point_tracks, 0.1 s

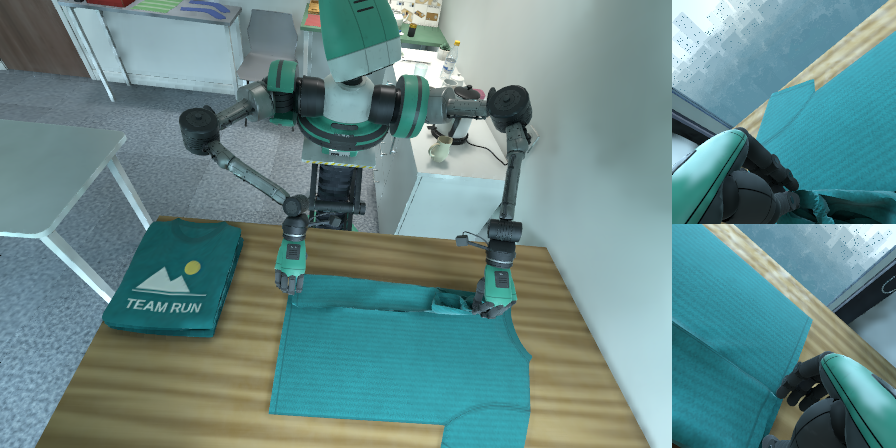R -108 157 850, -11 63 77, -2 77 -63, 39, tips 15 20 124, 21 74 125, 4 74 125, -12 75 122, -27 77 109. L 373 223 800, -9 69 72, 1 -72 69, 0, tips 15 -39 125, 21 -53 126, 4 -51 126, -13 -47 122, -28 -49 109. Base. Camera 829, 10 -64 -76
0: (296.9, 255.5, 0.758)
1: (297.6, 269.7, 0.869)
2: (295.4, 288.5, 0.831)
3: (0.015, 0.020, 0.124)
4: (0.021, 0.074, 0.125)
5: (0.004, 0.074, 0.125)
6: (-0.012, 0.075, 0.122)
7: (-0.027, 0.077, 0.109)
10: (498.2, 282.9, 0.714)
11: (475.1, 304.1, 0.807)
12: (477.4, 311.1, 0.793)
13: (0.015, -0.039, 0.125)
14: (0.021, -0.053, 0.126)
15: (0.004, -0.051, 0.126)
16: (-0.013, -0.047, 0.122)
17: (-0.028, -0.049, 0.109)
base: (0.000, 0.000, 0.000)

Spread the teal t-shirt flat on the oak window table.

0: (296.9, 255.5, 0.758)
1: (297.5, 269.6, 0.869)
2: (295.4, 288.6, 0.831)
4: (0.021, 0.075, 0.125)
7: (-0.028, 0.077, 0.109)
10: (498.0, 290.5, 0.715)
11: (475.4, 312.5, 0.806)
12: (477.9, 319.4, 0.791)
13: (0.018, -0.072, 0.110)
14: (0.019, -0.034, 0.118)
15: (0.005, -0.042, 0.122)
16: (-0.013, -0.047, 0.121)
